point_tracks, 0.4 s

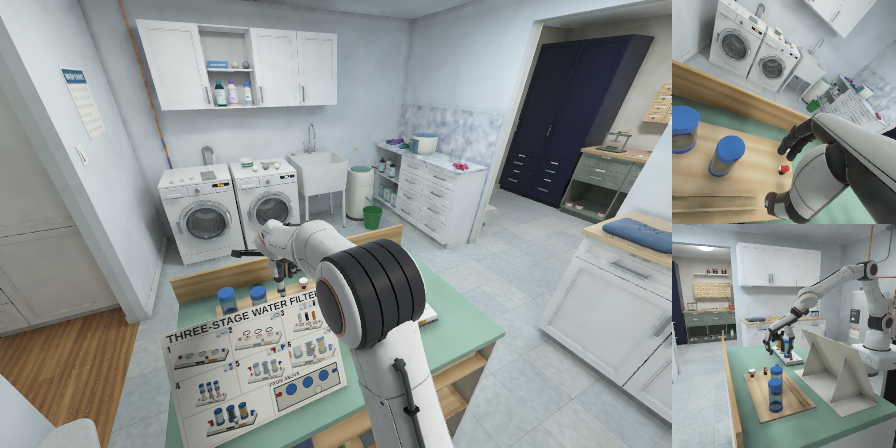R -177 201 898, 0 88 48, -1 -48 88, 68, tips 21 22 177, 34 110 178, 9 111 178, -14 58 94, -31 56 84. Base. Camera 1644, 0 -88 -48
0: (280.3, 252.6, 0.840)
1: (281.6, 290.2, 0.859)
2: (285.8, 273.0, 0.936)
3: (0.021, 0.022, 0.177)
4: (0.034, 0.110, 0.178)
5: (0.009, 0.111, 0.178)
6: (-0.014, 0.058, 0.094)
7: (-0.031, 0.056, 0.084)
base: (0.000, 0.000, 0.000)

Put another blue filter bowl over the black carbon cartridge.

0: (268.2, 252.7, 0.848)
1: (273.2, 289.7, 0.868)
2: (271.0, 273.5, 0.941)
4: (0.034, 0.111, 0.178)
7: (-0.030, 0.056, 0.083)
